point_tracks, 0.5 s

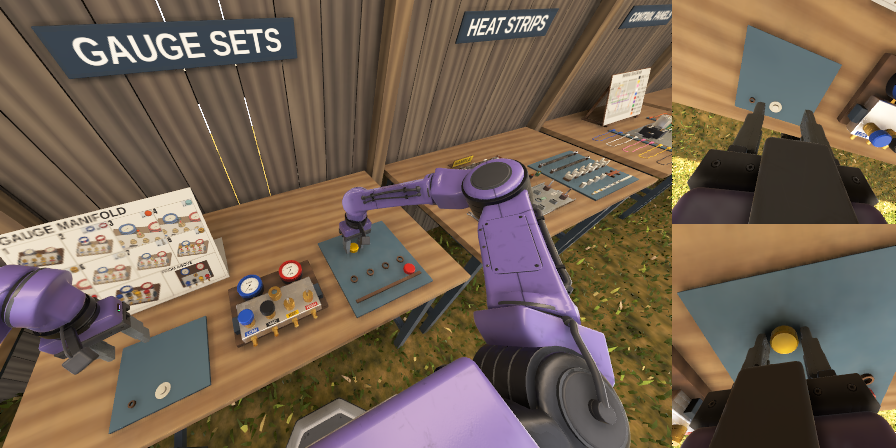R 62 79 797, 0 70 72, 90 -31 30, 44. L -430 245 460, 0 70 72, 82 -41 40, 50. Base. Camera 644, 0 -70 -72
0: (354.5, 221.6, 0.710)
1: (344.4, 248.4, 0.787)
2: (360.4, 242.3, 0.806)
10: (77.5, 319.6, 0.374)
11: (145.3, 332.1, 0.474)
12: (104.5, 353.2, 0.446)
base: (0.000, 0.000, 0.000)

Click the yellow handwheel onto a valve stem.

0: (354.6, 221.5, 0.709)
1: (350.0, 246.1, 0.792)
2: (355.0, 244.2, 0.798)
10: (77.6, 319.5, 0.374)
11: (145.4, 332.0, 0.474)
12: (104.6, 353.1, 0.446)
